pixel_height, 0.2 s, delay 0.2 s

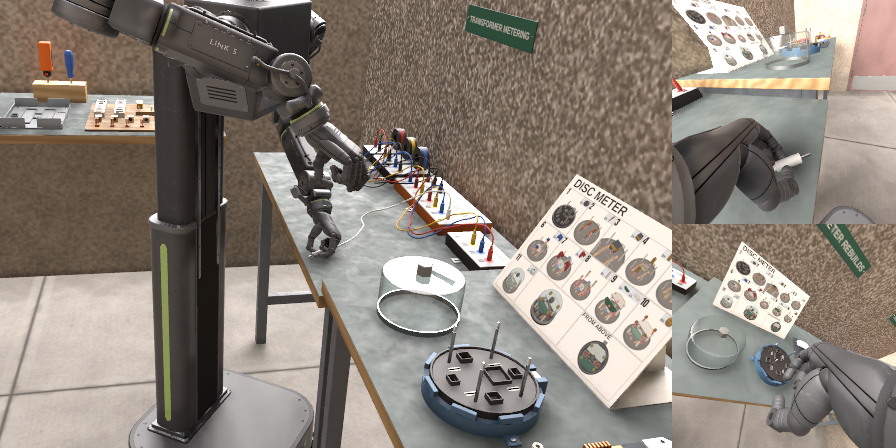R 37 379 991, 1 100 0, 98 -1 -19, 12, tips 14 22 91, 14 57 92, 5 37 62, -8 34 55, -18 33 50. L 14 730 1438, -30 85 -44, -82 0 57, 1, tips 15 -28 90, 15 -47 91, 6 -36 58, -8 -34 52, -17 -33 47. Base. Camera 731, 3 40 91, 100 -8 0

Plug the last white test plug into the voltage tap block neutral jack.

R338191352500500500499t500499500i501500500m500500500r500500500l500500500 L317243037500500500499t501497499i501503498m500500496r500500497l500500498 B500500500
